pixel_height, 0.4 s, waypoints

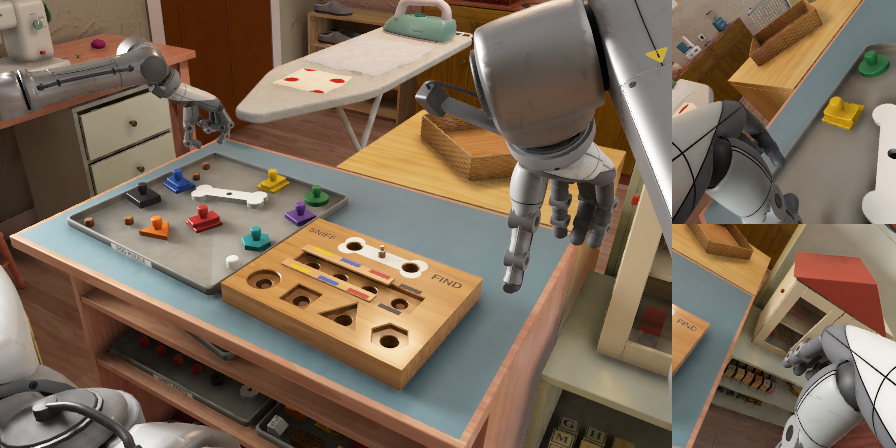R 203 319 502, 0 100 0, 71 0 70, 104, tips 9 -10 133, 25 112 135, 7 113 135, -11 113 131. L -275 522 1248, 5 100 1, -88 5 -48, 18, tips 16 -27 122, 18 -75 124, 7 -47 80, -11 -44 71. Camera 611, 0 50 87, 100 -1 0

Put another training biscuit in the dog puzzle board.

R538250292 L204152044501490500499t500500500i500499500m500500500r500500500
